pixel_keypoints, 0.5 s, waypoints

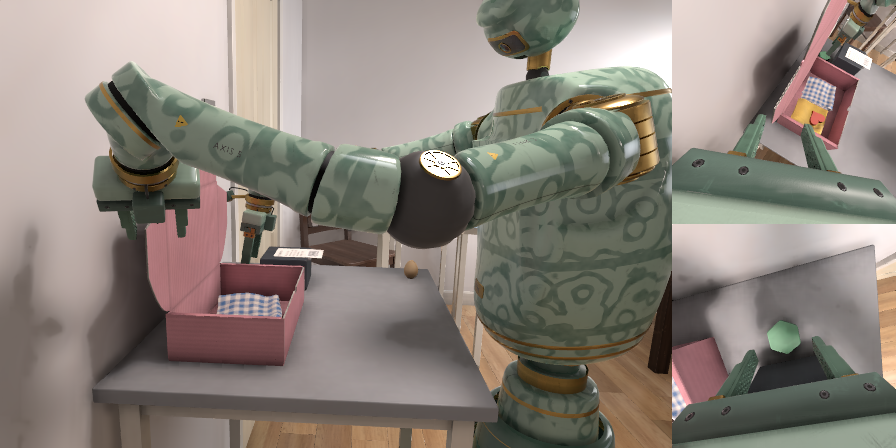R -210 80 1135, -20 96 19, 5 -19 98, 76. L -239 5 619, -22 55 81, 95 -4 29, 50. Base. Camera 369, 2 -98 -20

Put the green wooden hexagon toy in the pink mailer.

R418507508407582524413571494 L313417500 B500500500
